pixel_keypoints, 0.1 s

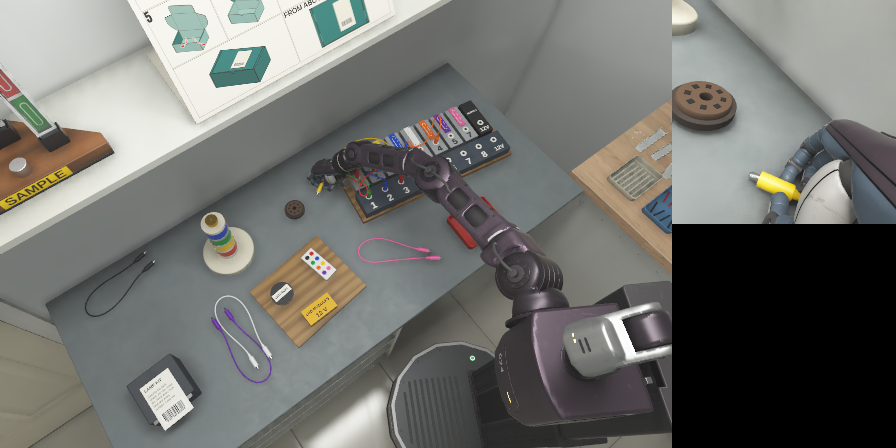R -45 -105 1441, -9 62 78, -90 -39 20, 2, tips 15 28 89, 16 48 91, 6 36 59, -8 33 53, -18 33 47. Base. Camera 1261, -2 -42 -91

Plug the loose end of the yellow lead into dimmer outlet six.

R487401499486446500481444499t500505498i500495498m500500499r500500498l501500498 B500500500
